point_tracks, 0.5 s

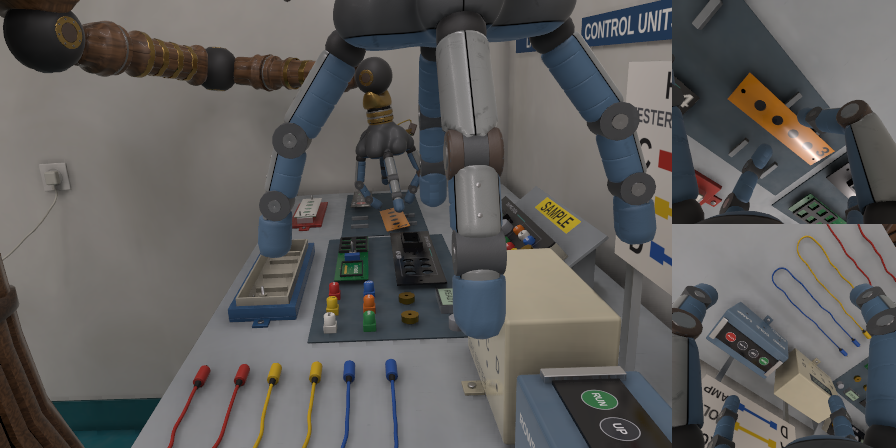R 70 1 334, 7 96 28, 8 -28 96, 195, tips 0 -110 179, 109 0 179, 0 109 179, -109 0 179. L 133 -58 1259, 18 95 26, 98 -17 -4, 52, tips 0 36 179, 146 0 158, 0 -35 179, -146 0 157. Base. Camera 351, -7 -96 -28
0: (445.5, 18.5, 0.301)
1: (477.2, 295.1, 0.231)
2: (432.3, 186.5, 0.437)
3: (0.000, -0.110, 0.179)
4: (0.109, 0.000, 0.179)
5: (0.000, 0.109, 0.179)
6: (-0.109, 0.000, 0.179)
10: (384.0, 147.8, 1.227)
11: (407.1, 195.7, 1.257)
12: (376.7, 201.0, 1.260)
13: (0.000, 0.036, 0.179)
14: (0.146, 0.000, 0.158)
15: (0.000, -0.035, 0.179)
16: (-0.146, 0.000, 0.157)
base: (0.000, 0.000, 0.000)

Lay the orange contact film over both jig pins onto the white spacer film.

0: (445.4, 18.4, 0.301)
1: (477.0, 294.9, 0.231)
2: (432.2, 186.4, 0.437)
10: (382.6, 159.4, 1.234)
11: (406.7, 206.2, 1.264)
12: (376.4, 212.2, 1.267)
